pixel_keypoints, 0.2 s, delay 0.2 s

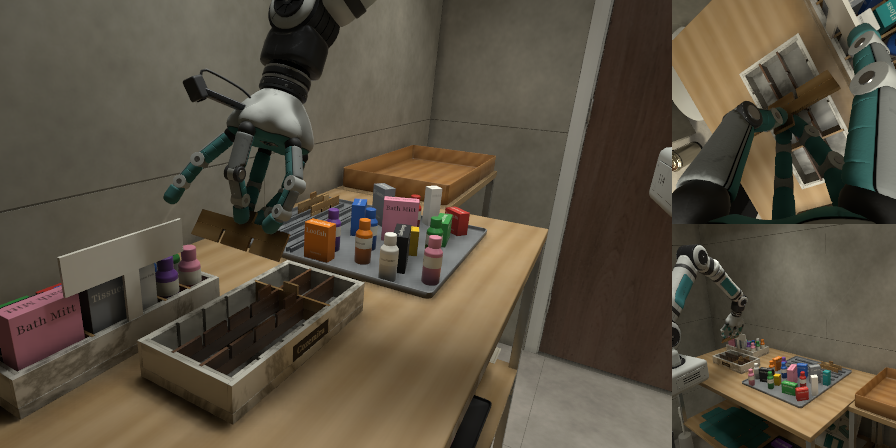R -106 -11 557, -27 96 -8, 37 18 91, 2, tips 0 -8 144, 89 -29 145, 6 7 147, -6 7 147, -43 -14 147. Base. Camera 354, 5 -95 -32

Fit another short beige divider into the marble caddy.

R437433518405573518413576510t500510493i500500500m492492493r508491493l500500500
